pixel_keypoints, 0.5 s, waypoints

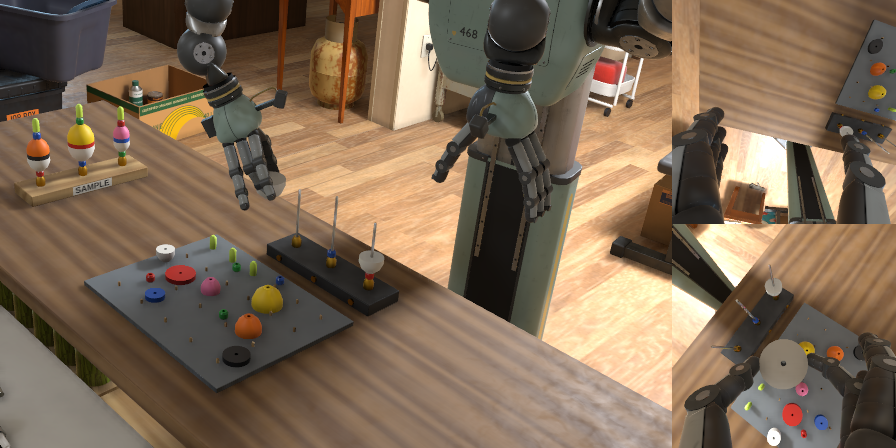R -113 -78 1463, 42 83 36, -13 45 -88, 50, tips 0 -35 145, 23 86 140, 0 32 146, -23 90 139. L 209 -49 1200, -8 88 47, -82 -32 47, 126, tips 0 76 145, 23 -74 147, 0 -74 147, -23 -74 147. Base. Camera 844, 8 -88 -46

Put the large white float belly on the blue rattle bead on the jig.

R453323538485403534483422544t500505499i500500500m500493499r500504498 L665322500 B500500500
